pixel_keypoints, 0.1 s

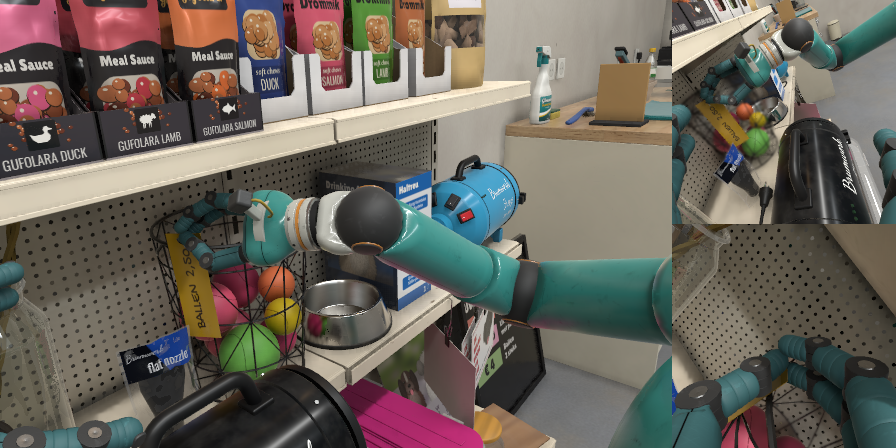R -181 12 637, -93 7 37, 7 -94 34, 0, tips 0 -6 144, 12 4 145, -12 5 146. L -184 85 332, 54 -12 83, 74 54 -40, 126, tips 0 75 145, 12 -74 147, -12 -74 147. Camera 479, -5 -95 -32

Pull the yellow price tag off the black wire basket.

R439497496t500504498i500498499m500497499
